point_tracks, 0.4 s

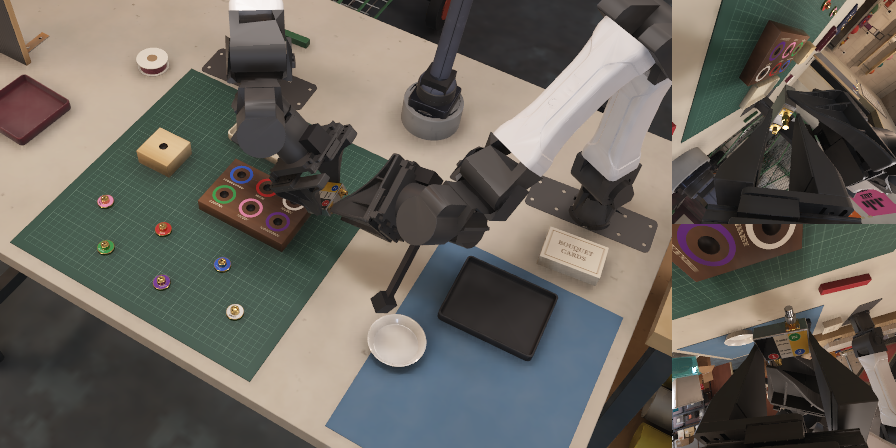R -18 -40 1110, 62 63 46, 47 -77 43, 49. L 10 -14 1083, -72 -29 63, -52 -39 -76, 25. Camera 963, 5 -59 -80
0: (265.8, 135.8, 1.054)
1: (310.5, 213.2, 1.095)
2: (333.8, 175.8, 1.125)
10: (410.8, 239.3, 1.007)
11: (334.0, 206.2, 1.066)
12: (350.8, 219.5, 1.101)

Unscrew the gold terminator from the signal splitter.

0: (266.2, 135.6, 1.054)
1: (311.6, 211.6, 1.096)
2: (333.3, 176.8, 1.124)
10: (410.0, 238.5, 1.006)
11: (337.7, 208.3, 1.073)
12: (345.8, 215.2, 1.090)
